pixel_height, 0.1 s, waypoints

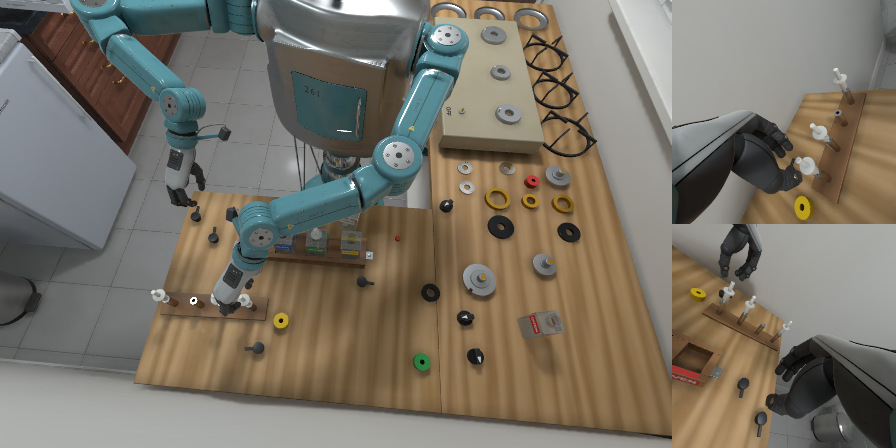R -346 711 418, 0 100 0, -41 0 -91, 30, tips 15 25 124, 24 69 125, 7 69 125. L -209 731 172, 0 100 0, 57 0 82, 30, tips 15 -24 124, 24 -69 126, 6 -70 126. Base. Camera 893, 1 90 43, 100 -1 0

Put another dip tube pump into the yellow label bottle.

R195193180499500500499t500500500i500500500m500499500 L240296132500501500490t500495500i500506500m500506500 B500500500
